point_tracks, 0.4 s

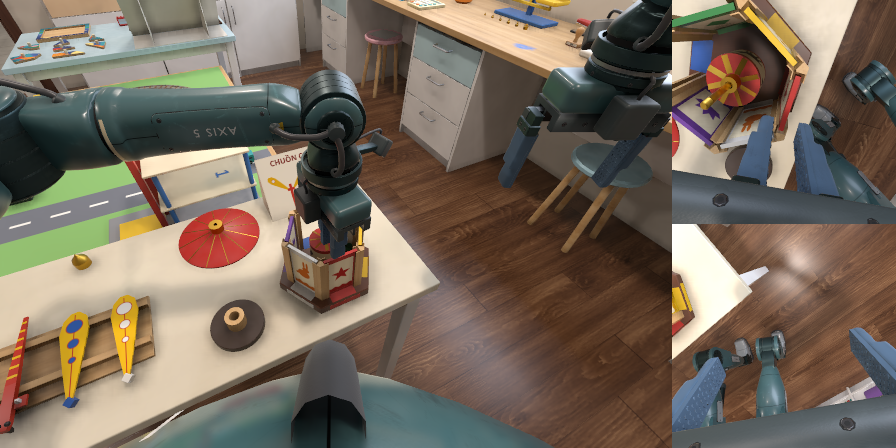R 272 -60 396, -1 68 73, 100 -1 2, 110. L -5 28 474, 0 67 74, 49 64 -59, 20. Base. Camera 1261, 0 -68 -73
0: (619.1, 75.4, 0.308)
1: (503.0, 174.6, 0.395)
2: (607.2, 174.3, 0.397)
10: (330.8, 178.8, 0.385)
11: (338.2, 251.3, 0.462)
12: (325.2, 233.0, 0.485)
base: (0.000, 0.000, 0.000)

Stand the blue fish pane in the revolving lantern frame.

0: (618.6, 75.3, 0.308)
1: (502.7, 174.6, 0.395)
2: (606.9, 174.2, 0.397)
10: (241.1, 199.1, 0.353)
11: (268.2, 272.1, 0.431)
12: (251.8, 254.8, 0.451)
